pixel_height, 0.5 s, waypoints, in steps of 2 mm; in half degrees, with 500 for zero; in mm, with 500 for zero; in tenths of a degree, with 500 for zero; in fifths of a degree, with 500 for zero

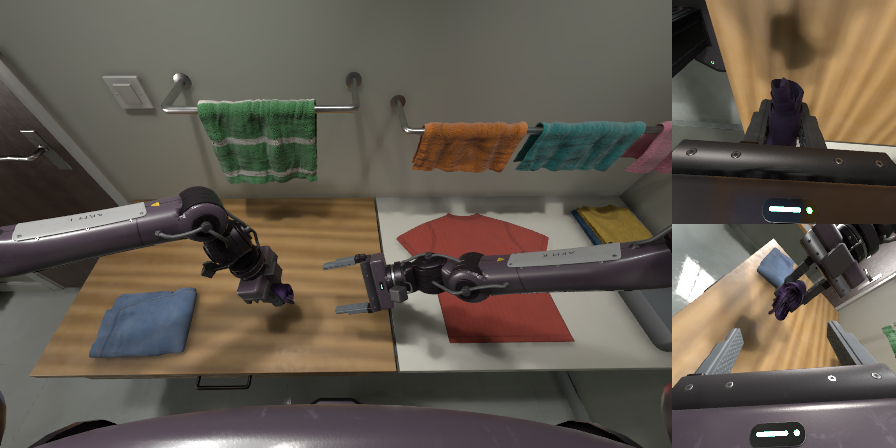R -2 570 262, -94 34 0, -26 -72 65, 96. L -135 609 264, 28 96 -6, 5 5 100, 28. Base. Head 0 52. Camera 1553, 0 79 61, 100 0 0

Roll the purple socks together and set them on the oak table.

R334287491 L265294465527495506499 B500500500 E500500
